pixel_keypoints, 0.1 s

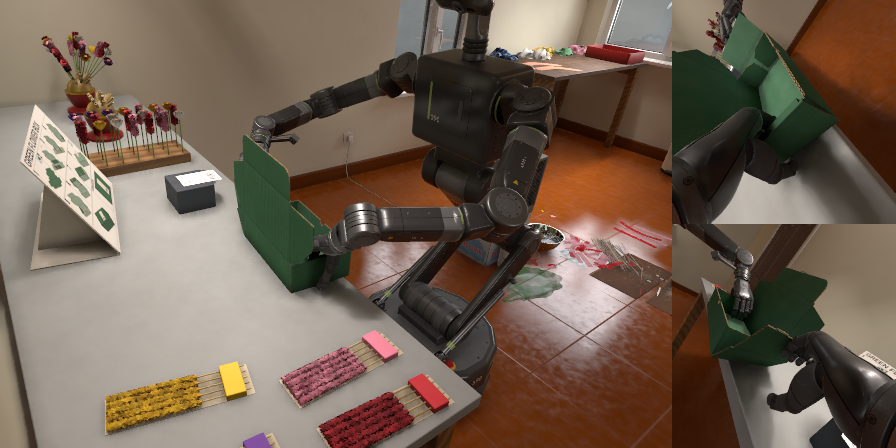R -222 -108 1361, -5 99 -11, 2 -10 -99, 62, tips 15 9 124, 21 85 125, 4 86 125, -12 86 122, -27 88 109. L -50 125 1103, -29 88 37, 54 47 -70, 36, tips 15 -21 125, 21 -72 126, 4 -73 125, -12 -73 122, -28 -75 109. Base. Camera 1439, 6 -87 -50

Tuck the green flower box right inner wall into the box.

R429376477427442474424434479t500500500i500500500m500500500r500500500l500500500 L492517508485596504472574509t500500500i502489501m500500500r500500499l500500500 B500500500
